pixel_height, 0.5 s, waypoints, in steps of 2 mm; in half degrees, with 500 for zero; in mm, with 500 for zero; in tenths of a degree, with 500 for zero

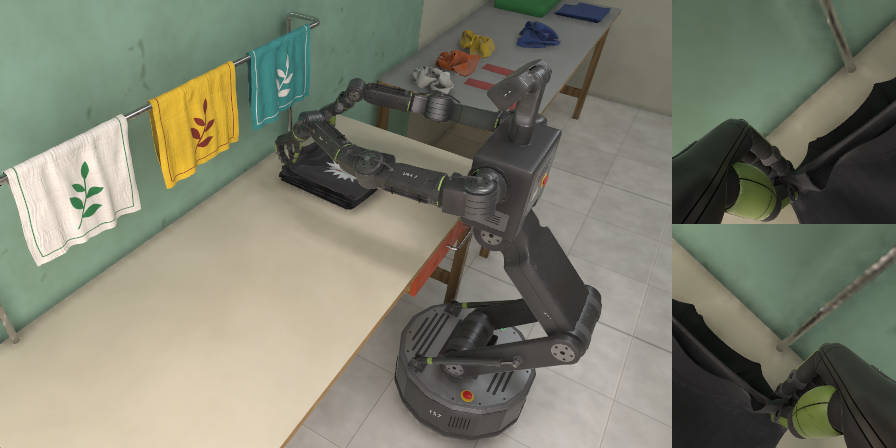R -2 1072 1845, 0 100 0, -91 0 42, 0, tips 14 40 125, 21 53 126, 1 51 126, -13 47 121, -28 49 109. L -122 1068 1660, 0 100 1, 76 1 -65, 0, tips 14 -37 124, 22 -51 126, 2 -49 125, -13 -47 122, -28 -49 110. Base. Camera 1968, 2 63 77, 100 -3 0

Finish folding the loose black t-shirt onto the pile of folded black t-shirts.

R324137438500500500500t507541478i498476489m503488494l500500500 L290162440500500500500t506462480i496524487m503510494l500500500 B500500500
